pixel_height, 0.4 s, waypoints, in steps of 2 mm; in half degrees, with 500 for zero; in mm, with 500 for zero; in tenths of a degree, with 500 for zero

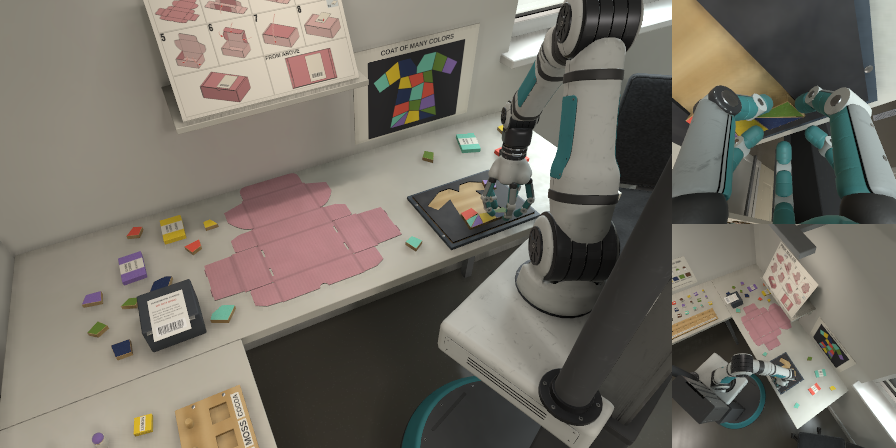R 395 849 939, -3 97 -23, 51 -18 -84, 48, tips 0 -32 147, 30 -10 147, 19 26 147, -19 26 147, -30 -10 147. Base. Camera 1688, -4 68 73, 100 6 0

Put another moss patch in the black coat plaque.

R503206423505500499499t500500500i500500500m500500500r500500500l500500500 B500500500
